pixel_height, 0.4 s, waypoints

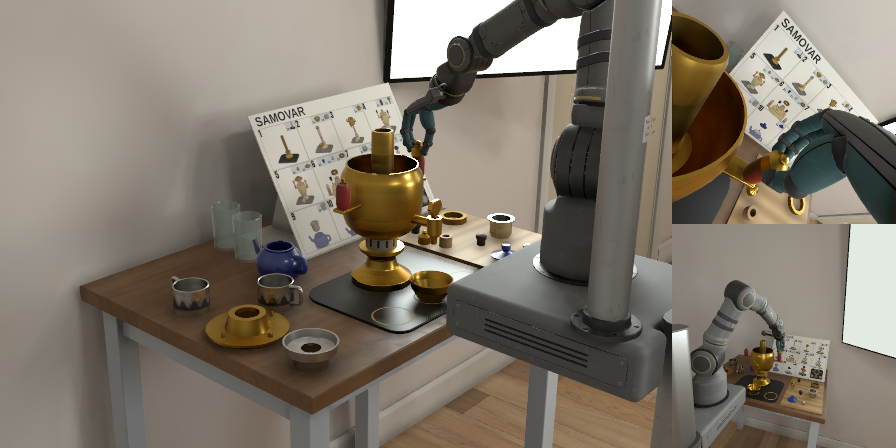R 150 496 1742, -1 100 0, -62 0 78, 17, tips 13 26 104, 20 56 105, 6 55 104. Base. Camera 730, 0 35 94, 100 1 0

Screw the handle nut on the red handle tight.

R418146236500500500512t500491500i500508500m500507500 B500500500
